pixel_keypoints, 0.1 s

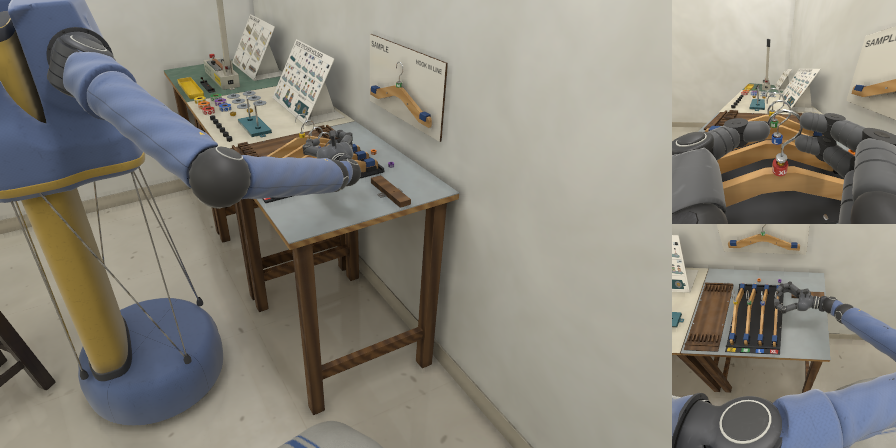R -39 -278 1674, -28 -50 82, 96 -21 19, 32, tips 0 -28 159, 15 28 160, -15 25 161. Base. Camera 1651, -4 -84 -54

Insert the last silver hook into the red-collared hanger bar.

R497393500478376500496370501t500499500i500501500m500501500 B500500500
